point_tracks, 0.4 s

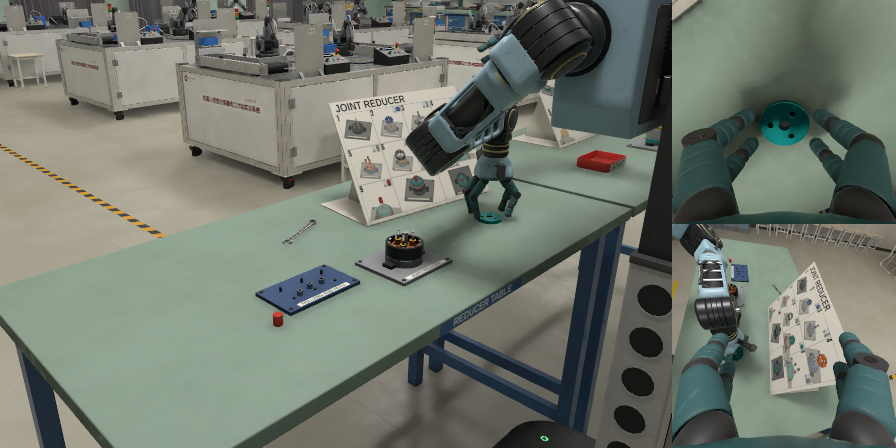R 407 -396 1470, -75 65 -8, -51 -50 70, 112, tips 19 -66 131, 19 66 131, -19 66 131, -19 -66 131. L 364 -34 1426, 0 93 37, 99 -6 15, 59, tips 19 38 131, 19 -38 131, -19 -37 131, -19 38 131. Base. Camera 525, -1 -93 -37
0: (537.7, 29.7, 1.479)
1: (521.5, 69.5, 1.424)
2: (483.5, 52.4, 1.516)
3: (0.019, -0.066, 0.131)
4: (0.019, 0.066, 0.131)
5: (-0.019, 0.066, 0.131)
6: (-0.019, -0.066, 0.131)
10: (493.4, 159.6, 1.382)
11: (504.6, 207.7, 1.432)
12: (472.7, 209.7, 1.420)
13: (0.019, 0.038, 0.131)
14: (0.019, -0.038, 0.131)
15: (-0.019, -0.037, 0.131)
16: (-0.019, 0.038, 0.131)
base: (0.000, 0.000, 0.000)

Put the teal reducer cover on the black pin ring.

0: (537.6, 29.6, 1.479)
1: (521.4, 69.5, 1.424)
2: (483.4, 52.4, 1.515)
10: (493.2, 163.4, 1.385)
11: (504.5, 211.2, 1.435)
12: (472.6, 213.3, 1.424)
15: (-0.019, -0.038, 0.131)
